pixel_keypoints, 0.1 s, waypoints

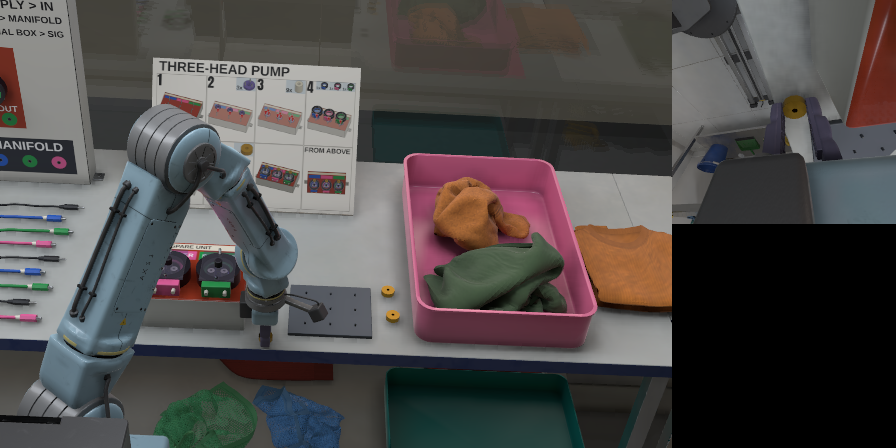R -123 198 1633, -5 79 61, 1 -61 79, 22. Camera 1177, 5 -79 -61

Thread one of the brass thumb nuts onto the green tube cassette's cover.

R430590499428673505430660494
